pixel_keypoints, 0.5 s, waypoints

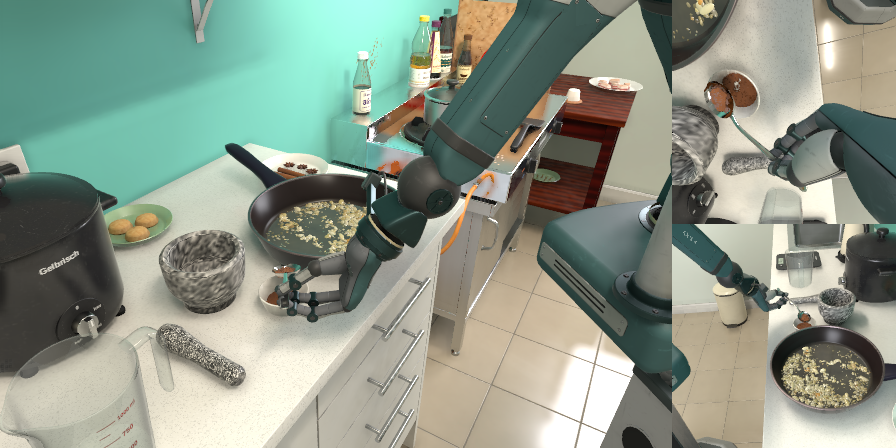R -67 94 668, -98 21 5, 21 89 41, 0, tips 16 42 124, 25 55 125, 7 54 125. Camera 530, 0 -85 -53

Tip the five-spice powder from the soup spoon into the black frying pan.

R542521550459522565461540562t501521490i496488495m499490495
